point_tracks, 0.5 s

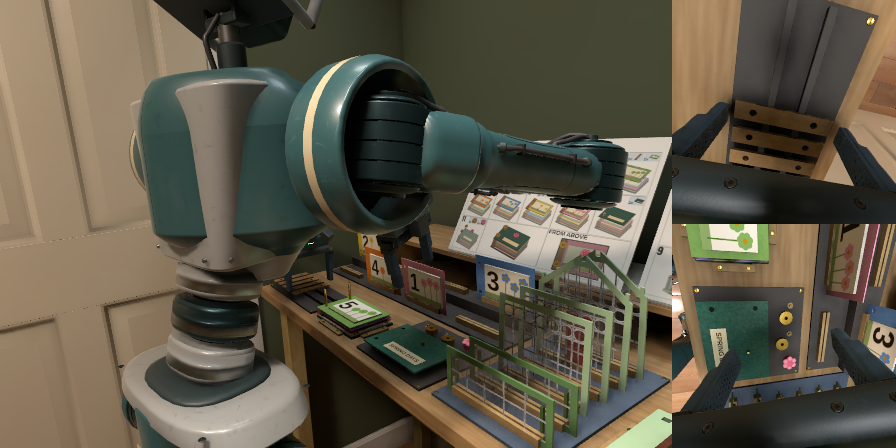R 148 83 832, 26 89 37, 66 -44 61, 94. L -69 151 1153, 7 98 20, -86 17 -48, 110. Base. Camera 409, -7 -98 -20
0: (399.4, 209.6, 0.788)
1: (394.9, 281.6, 0.798)
2: (427.5, 251.8, 0.867)
10: (305.2, 235.8, 1.129)
11: (286.9, 285.3, 1.121)
12: (330.3, 274.2, 1.184)
base: (0.000, 0.000, 0.000)

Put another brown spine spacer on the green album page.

0: (399.7, 209.5, 0.788)
1: (395.3, 281.5, 0.798)
2: (427.9, 251.7, 0.868)
10: (305.7, 241.2, 1.132)
11: (291.0, 289.8, 1.129)
12: (327.6, 280.1, 1.182)
